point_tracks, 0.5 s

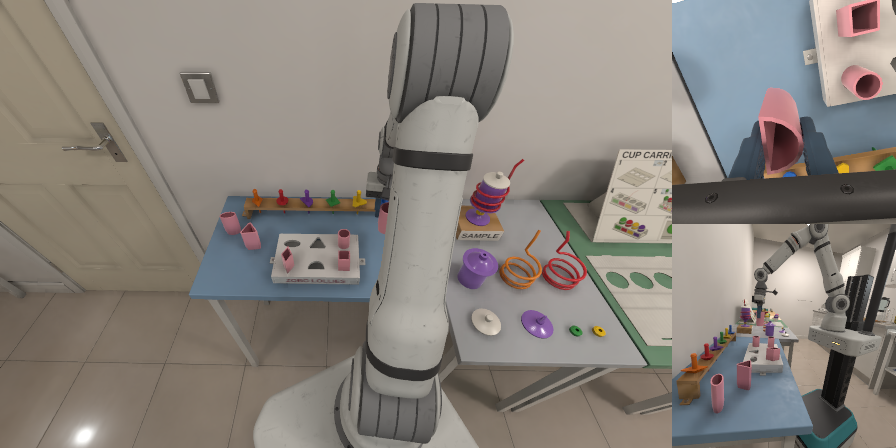R 134 -31 810, 1 67 74, -99 -10 10, 28. Base. Head -25 48. Camera 768, 0 -68 -74
0: (389.1, 177.7, 0.721)
1: (392.4, 212.7, 0.807)
2: (374.7, 211.0, 0.812)
base: (0.000, 0.000, 0.000)
head: (-0.431, 0.829)

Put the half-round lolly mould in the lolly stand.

0: (345.3, 187.3, 0.698)
1: (349.6, 225.3, 0.777)
2: (339.2, 217.6, 0.797)
head: (-0.428, 0.829)
